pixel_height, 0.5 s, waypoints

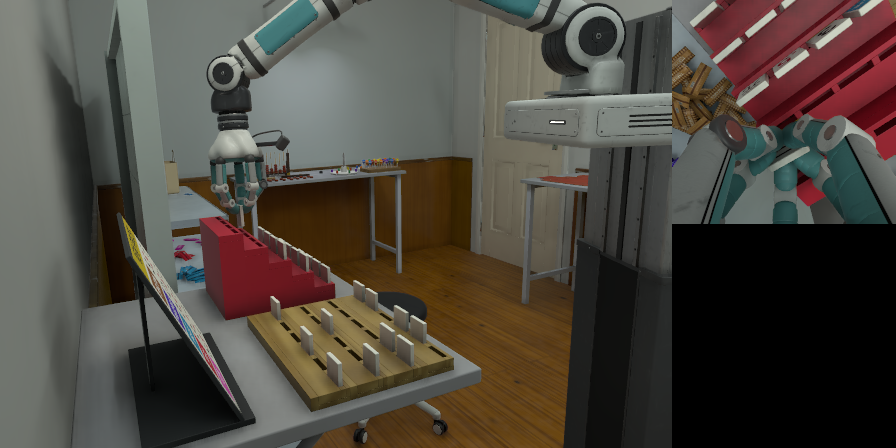R -196 172 975, 3 99 -11, -90 -1 -43, 12, tips 0 -13 145, 12 -6 146, 8 13 146, -7 12 146, -12 -6 146. Camera 324, -1 22 98, 100 3 0

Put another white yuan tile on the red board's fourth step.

R240209143500500500488t500501500i498503498m498496498r502495498l501503498
